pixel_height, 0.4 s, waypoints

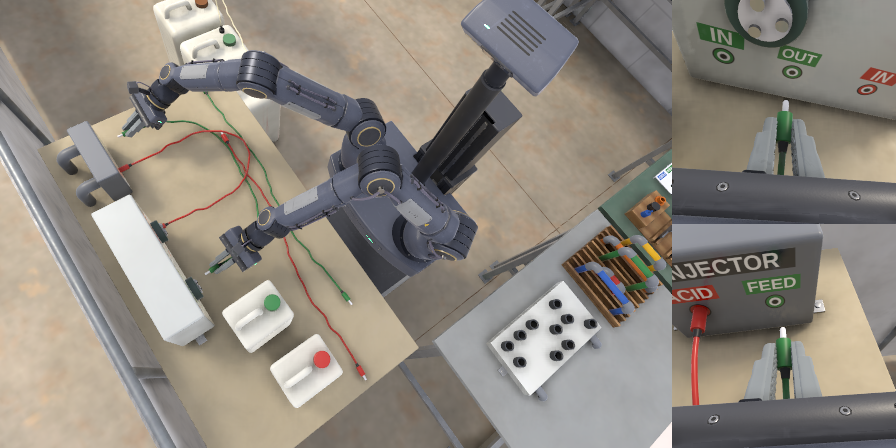R -440 1158 676, -67 61 -43, -54 0 84, 13. L -149 1158 275, -67 64 -38, -60 -16 78, 13. Base. Camera 1238, 14 93 33, 99 -15 0

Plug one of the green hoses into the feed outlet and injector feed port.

R121136070500495500487 L206271069500504501487 B500500500
